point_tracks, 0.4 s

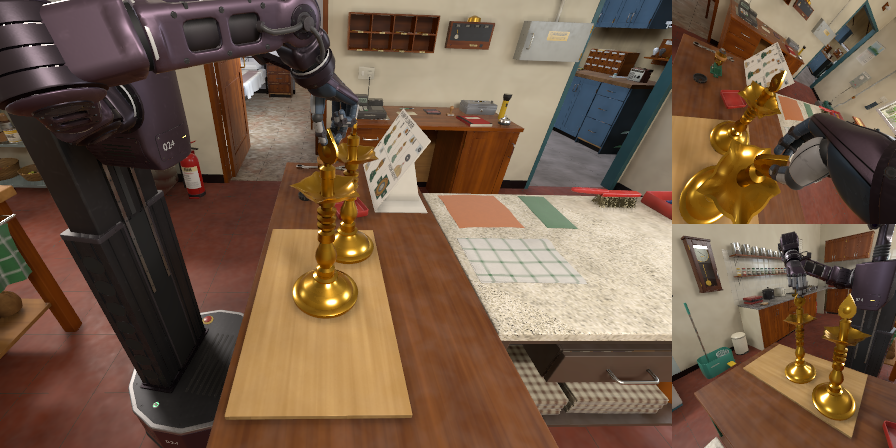R -12 -153 554, -4 84 55, 66 -39 64, 12, tips 13 26 104, 19 51 105, 5 52 104, -8 34 55, -18 33 50. Base. Camera 1395, 3 -83 -55
0: (330.5, 61.2, 0.489)
1: (322.3, 138.8, 0.544)
2: (334.4, 134.9, 0.565)
3: (0.013, 0.026, 0.104)
4: (0.019, 0.051, 0.105)
5: (0.005, 0.052, 0.104)
6: (-0.008, 0.034, 0.055)
7: (-0.018, 0.033, 0.050)
base: (0.000, 0.000, 0.000)

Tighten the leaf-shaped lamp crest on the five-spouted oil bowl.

0: (330.5, 63.5, 0.491)
1: (323.2, 140.2, 0.547)
2: (333.6, 136.8, 0.565)
3: (0.013, 0.024, 0.105)
4: (0.020, 0.043, 0.106)
5: (0.005, 0.044, 0.105)
6: (-0.008, 0.034, 0.056)
7: (-0.018, 0.033, 0.049)
